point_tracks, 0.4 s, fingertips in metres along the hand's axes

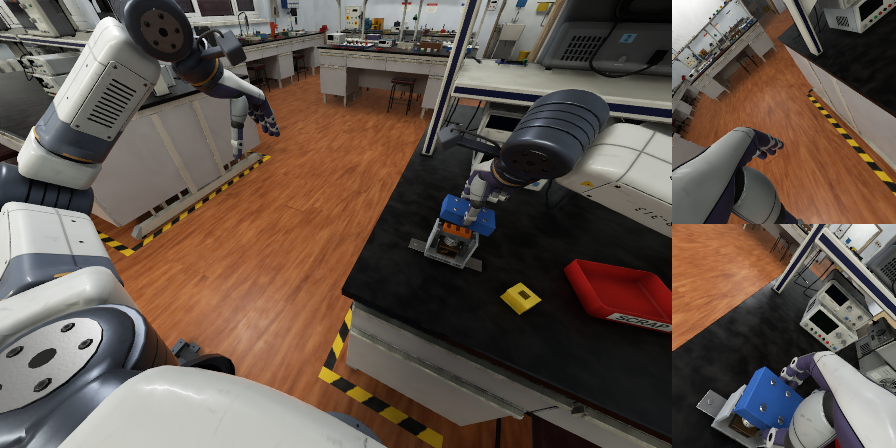R 272 -28 459, 0 71 70, 44 -63 64, 51, tips 15 14 125, 25 79 125, 7 80 125, -10 41 57, -22 41 51. L -168 -177 477, 0 72 70, -44 63 -64, 96, tips 15 12 123, 21 -106 124, 4 -106 125, -13 -107 122, -28 -104 102. Base. Camera 449, 0 -72 -70
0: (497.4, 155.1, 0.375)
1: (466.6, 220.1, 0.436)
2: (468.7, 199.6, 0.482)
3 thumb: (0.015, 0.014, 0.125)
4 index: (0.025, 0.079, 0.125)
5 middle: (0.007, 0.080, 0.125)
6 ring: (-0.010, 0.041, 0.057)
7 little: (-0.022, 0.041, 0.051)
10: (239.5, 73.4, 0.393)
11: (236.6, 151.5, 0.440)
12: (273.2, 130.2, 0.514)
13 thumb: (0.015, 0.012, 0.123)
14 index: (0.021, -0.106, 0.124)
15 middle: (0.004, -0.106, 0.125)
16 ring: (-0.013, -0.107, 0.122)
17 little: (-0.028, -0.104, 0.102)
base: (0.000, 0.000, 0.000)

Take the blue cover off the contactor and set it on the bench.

0: (527.9, 152.6, 0.364)
1: (491.9, 217.3, 0.430)
2: (491.7, 200.7, 0.466)
3 thumb: (0.020, 0.064, 0.105)
4 index: (0.022, 0.052, 0.119)
5 middle: (0.005, 0.054, 0.117)
6 ring: (-0.010, 0.043, 0.056)
7 little: (-0.021, 0.041, 0.051)
10: (239.4, 73.3, 0.393)
11: (236.5, 151.5, 0.439)
12: (273.1, 130.1, 0.514)
